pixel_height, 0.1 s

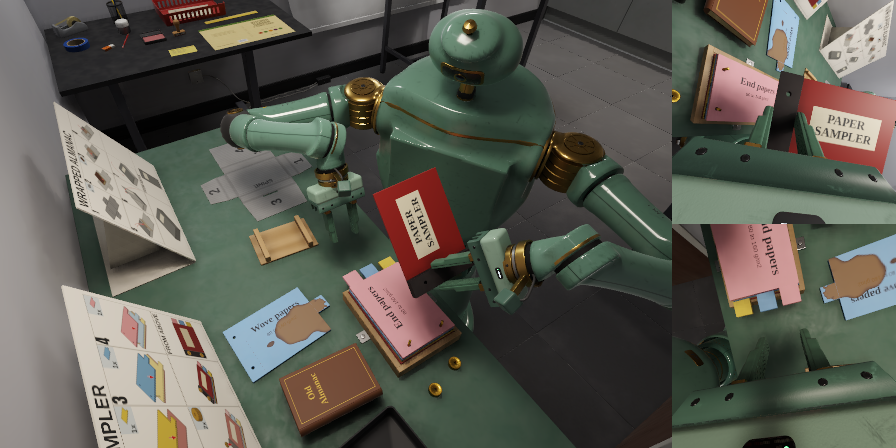R 16 659 583, 19 92 -35, -86 -2 -51, 44. L 183 564 401, -69 65 32, -37 -70 61, 31. Base. Camera 773, 0 74 68, 100 0 0

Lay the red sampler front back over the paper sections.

R341223119497501498500 L438281191484500491469 B500500500
